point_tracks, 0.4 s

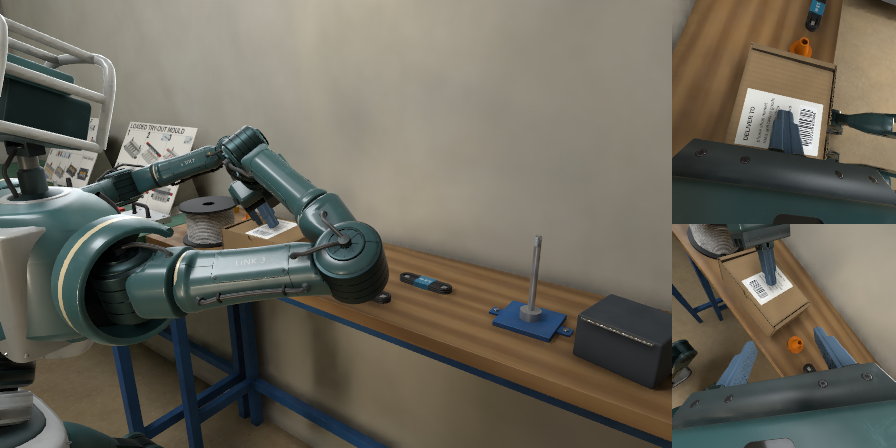R -121 -36 995, 13 42 90, 81 -57 15, 80. L -154 -4 1198, 49 86 -9, -61 27 -74, 0. Base. Camera 463, -3 -95 -32
0: (259.3, 175.5, 0.887)
1: (254.5, 219.4, 0.987)
2: (295.5, 191.5, 1.002)
10: (247.9, 179.1, 1.209)
11: (268.6, 222.4, 1.190)
12: (274.4, 220.2, 1.205)
base: (0.000, 0.000, 0.000)

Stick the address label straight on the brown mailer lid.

0: (259.2, 175.4, 0.887)
1: (254.5, 219.3, 0.988)
2: (295.4, 191.3, 1.002)
10: (237.1, 182.2, 1.182)
11: (258.0, 226.5, 1.164)
12: (264.1, 224.2, 1.179)
